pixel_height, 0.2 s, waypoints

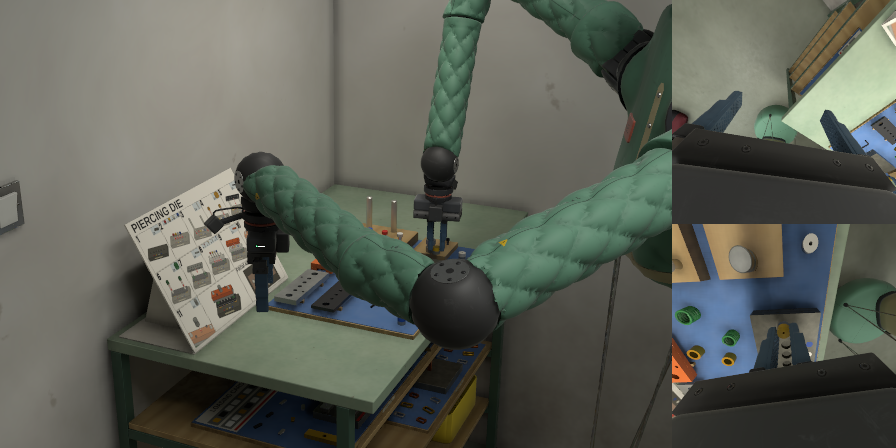R 240 880 2173, 0 100 0, 97 0 -25, 16. L -128 712 1551, 0 100 0, 0 0 100, 110. Base. Camera 960, 0 35 94, 100 0 0

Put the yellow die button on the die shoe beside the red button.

R429249085500502500484 L264289247 B500500500
